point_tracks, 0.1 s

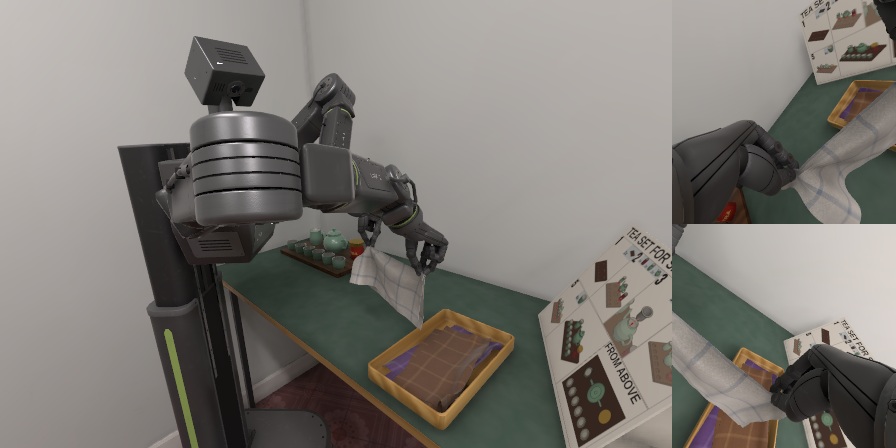R 175 93 621, 6 96 27, 90 -17 39, 0, tips 14 32 103, 20 39 105, 4 38 102, -8 36 47, -18 35 43. L 89 49 796, 6 96 27, -91 16 -37, 0, tips 12 -33 103, 21 -39 105, 3 -41 103, -9 -36 47, -18 -35 43. Base. Camera 483, -6 -96 -27
0: (422.9, 211.0, 0.589)
1: (418.0, 270.2, 0.617)
2: (425.9, 268.0, 0.625)
3: (0.014, 0.032, 0.103)
4: (0.020, 0.039, 0.105)
5: (0.004, 0.038, 0.102)
6: (-0.008, 0.036, 0.047)
7: (-0.018, 0.035, 0.043)
10: (368.3, 196.2, 0.764)
11: (366.2, 242.8, 0.792)
12: (373.0, 241.4, 0.800)
13: (0.012, -0.033, 0.103)
14: (0.021, -0.039, 0.105)
15: (0.003, -0.041, 0.103)
16: (-0.009, -0.036, 0.047)
17: (-0.018, -0.035, 0.043)
base: (0.000, 0.000, 0.000)

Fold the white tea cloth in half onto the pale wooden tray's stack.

0: (416.4, 213.9, 0.588)
1: (411.2, 272.7, 0.618)
2: (420.1, 271.0, 0.623)
3: (0.016, 0.056, 0.091)
4: (0.015, 0.025, 0.098)
5: (0.004, 0.030, 0.097)
10: (372.9, 197.0, 0.774)
11: (370.7, 242.9, 0.803)
12: (377.8, 241.8, 0.808)
13: (0.017, -0.058, 0.090)
14: (0.015, -0.026, 0.098)
15: (0.005, -0.032, 0.099)
16: (-0.009, -0.035, 0.047)
